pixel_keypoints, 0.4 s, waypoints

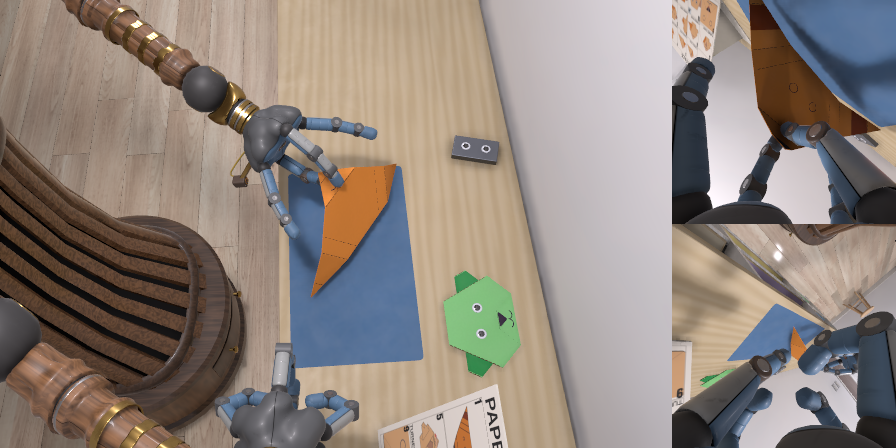R -65 243 948, 8 -29 95, -2 -96 -29, 15, tips 0 0 179, 34 0 132, 0 34 132, -34 0 132. L -5 -76 1116, 81 58 -5, -17 32 93, 0, tips 0 7 178, 120 0 175, 0 -8 179, -120 0 175. Base. Camera 1077, -6 -47 -88

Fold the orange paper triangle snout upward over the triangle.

R443814500456758501455724499t500500500i500500500m500500500r500500500 L434398478493449489496442489t500488493i495500502m500518489r505500502 B500500500
